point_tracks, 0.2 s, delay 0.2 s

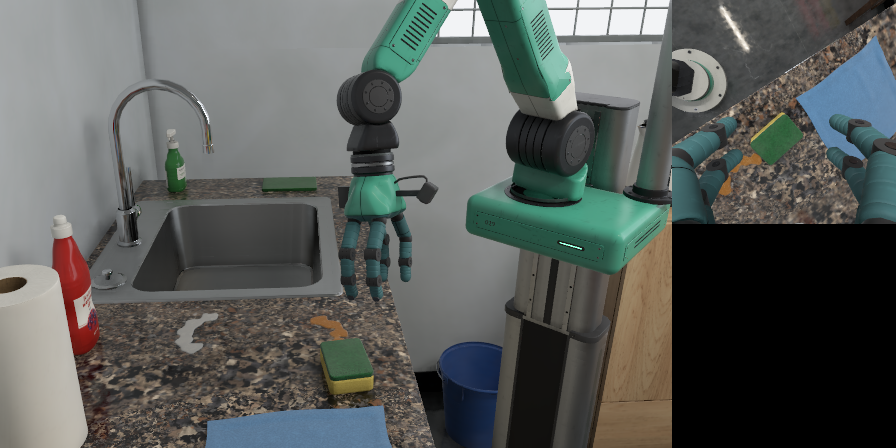R 61 79 893, 7 99 13, -45 14 -88, 88, tips 18 -53 146, 18 52 147, -18 52 147, -18 -52 147. Camera 1489, 0 -92 -38
0: (373.4, 194.5, 0.878)
1: (393.2, 271.5, 0.940)
2: (362.6, 288.7, 0.845)
3: (0.018, -0.053, 0.146)
4: (0.018, 0.052, 0.147)
5: (-0.018, 0.052, 0.147)
6: (-0.018, -0.052, 0.147)

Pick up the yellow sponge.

0: (359.5, 213.4, 0.902)
1: (390.4, 292.4, 0.942)
2: (330.3, 302.2, 0.879)
